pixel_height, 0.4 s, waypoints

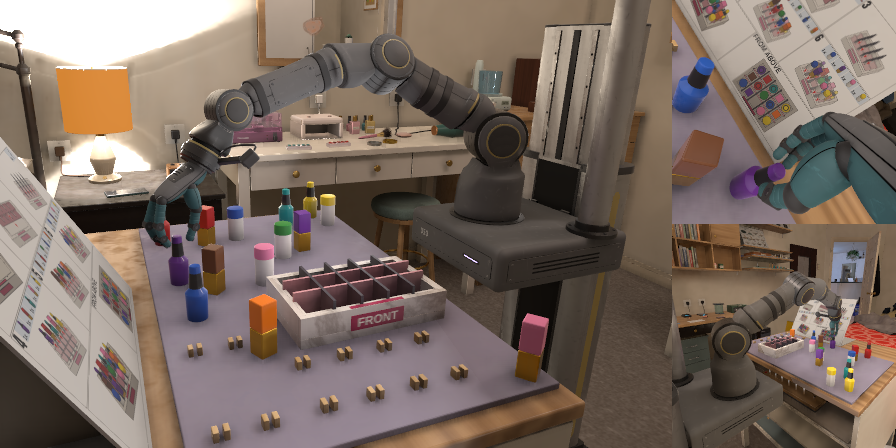R -241 289 786, 0 100 0, -77 0 -64, 27, tips 13 20 104, 18 59 105, 3 59 105. Base. Camera 377, 1 32 95, 100 -2 0

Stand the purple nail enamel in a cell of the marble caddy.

R177236087500500500490t500505500i501495499m500496499 B500500500
